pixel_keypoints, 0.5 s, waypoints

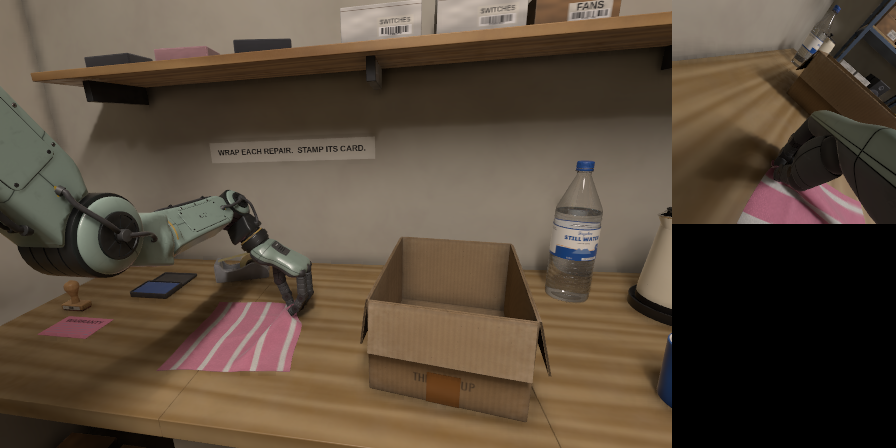R -98 184 811, 5 96 28, 99 0 -17, 0, tips 19 48 149, 26 65 150, 5 61 150, -16 59 146. Camera 417, -5 -96 -28

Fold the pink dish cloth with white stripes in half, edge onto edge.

R452538496453608496461609496t504537482i500479491m501489494r500500500
